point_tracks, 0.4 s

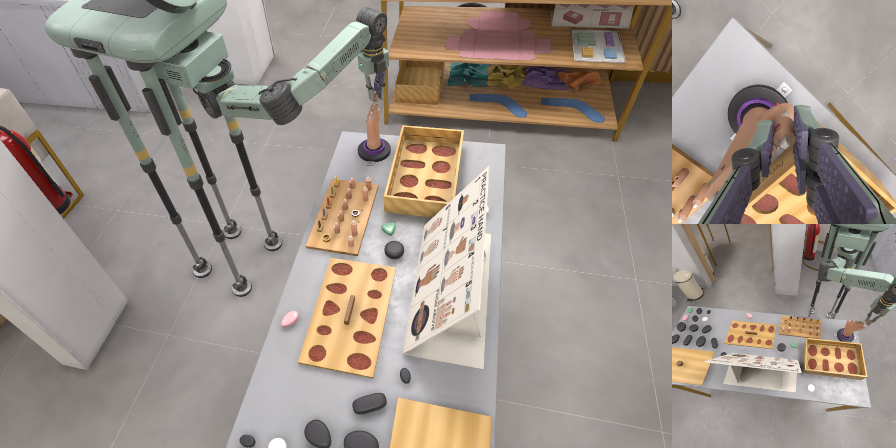R 129 -431 1594, 10 65 75, 87 -43 25, 16. Base. Camera 1125, -10 -65 -75
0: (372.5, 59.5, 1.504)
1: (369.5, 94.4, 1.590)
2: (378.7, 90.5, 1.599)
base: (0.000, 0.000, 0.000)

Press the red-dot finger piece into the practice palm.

0: (372.7, 65.4, 1.518)
1: (371.7, 98.7, 1.606)
2: (376.9, 96.5, 1.611)
